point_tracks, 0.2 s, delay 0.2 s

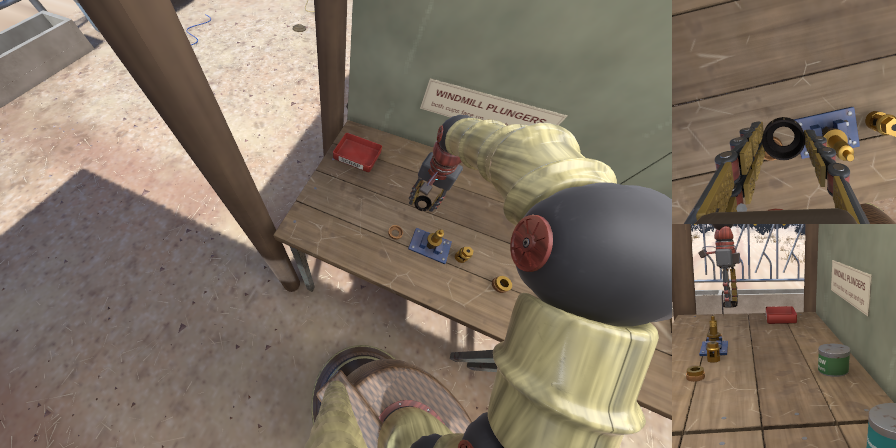R 275 -71 806, 4 44 90, 81 51 -28, 49. Base. Camera 1715, 0 -47 -88
0: (434.9, 177.4, 0.698)
1: (413.1, 195.0, 0.816)
2: (433.2, 205.6, 0.796)
base: (0.000, 0.000, 0.000)

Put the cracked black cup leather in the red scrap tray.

0: (404.5, 153.1, 0.745)
1: (389.1, 171.0, 0.865)
2: (407.1, 178.2, 0.851)
